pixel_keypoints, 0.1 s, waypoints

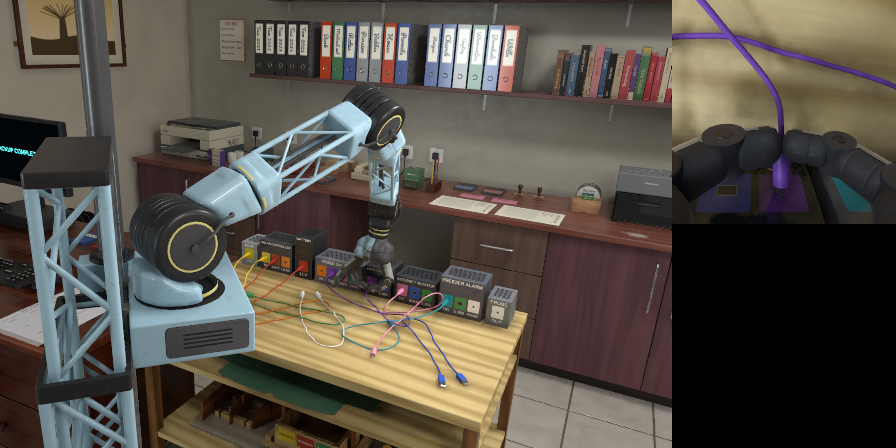R 98 201 1745, -16 94 30, -91 -26 33, 0, tips 0 -13 158, 30 100 174, 0 8 161, -30 101 173. Base. Camera 1565, 4 -95 -31

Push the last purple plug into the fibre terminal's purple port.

R537541503533594505527591504t500517489i500500500m500474480r500498501 B500500501
